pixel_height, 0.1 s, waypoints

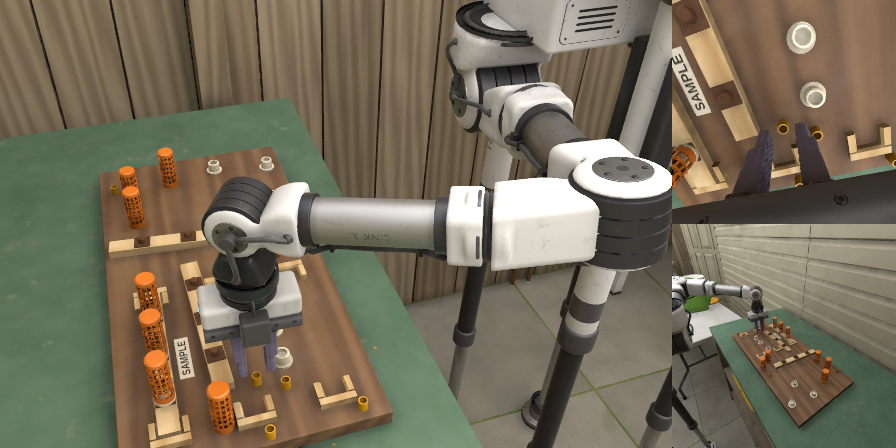R -96 640 546, -1 100 1, 96 0 26, 23. Base. Camera 702, 0 62 79, 100 0 0

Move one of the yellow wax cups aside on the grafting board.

R254364054500500500500 B500500500
